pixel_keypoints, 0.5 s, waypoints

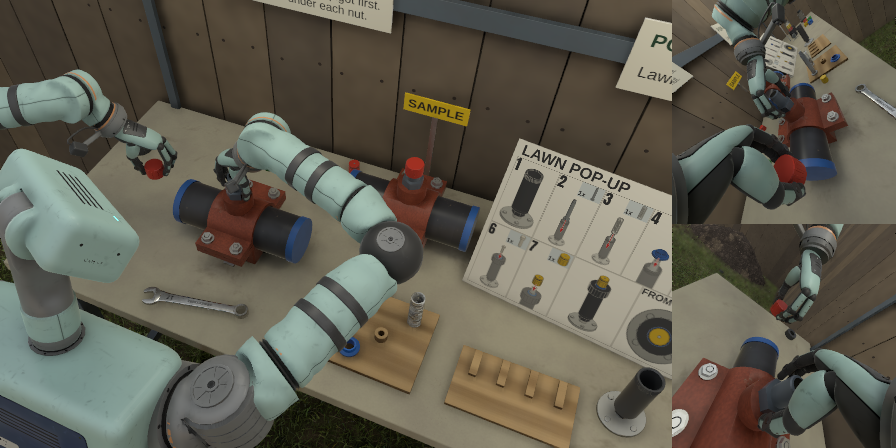R -191 -69 1171, 1 64 77, -69 -55 46, 46, tips 12 10 105, 20 69 105, 5 68 105. L -348 -106 1183, 0 63 78, -99 9 -7, 27, tips 13 -18 104, 20 -58 106, 5 -58 105. Base. Camera 1018, -1 -63 -77

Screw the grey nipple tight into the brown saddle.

R390377501414456504384435498t500498500i500502500m500502500 L304346501311417501329415500t502480495i498510497m500510497 B500500500
